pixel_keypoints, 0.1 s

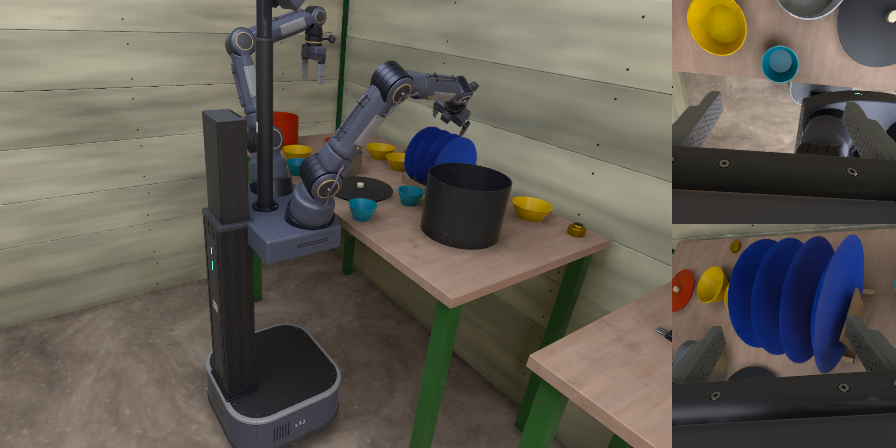R 405 -362 1648, 10 24 97, 73 64 -23, 110. L -92 -573 1804, -6 90 44, 54 40 -74, 110. Base. Camera 681, 6 -90 -44

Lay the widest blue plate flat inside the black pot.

R616328502601341499620362504 L477233500 B500500500
